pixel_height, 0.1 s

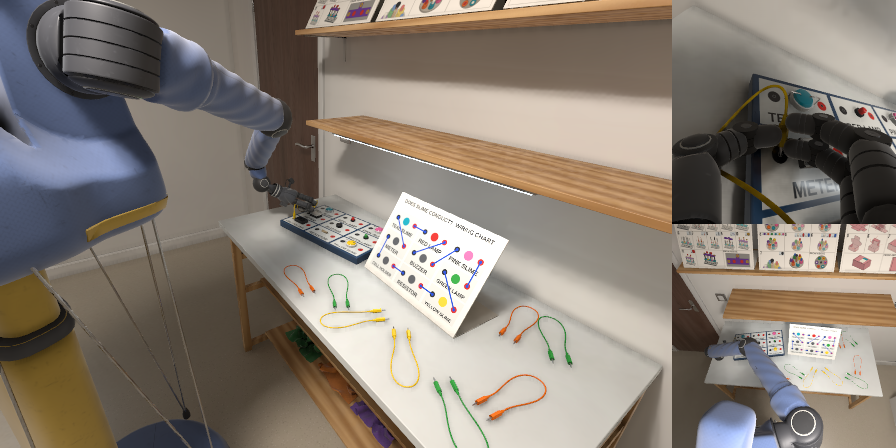R -103 639 1536, 79 54 28, 53 -38 -76, 2, tips 0 -14 159, 15 11 161, -15 11 160. Base. Camera 691, 1 42 91, 100 -1 0

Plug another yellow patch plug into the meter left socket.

R310208051504500503498t500505497i500496497m500495498 B500500500
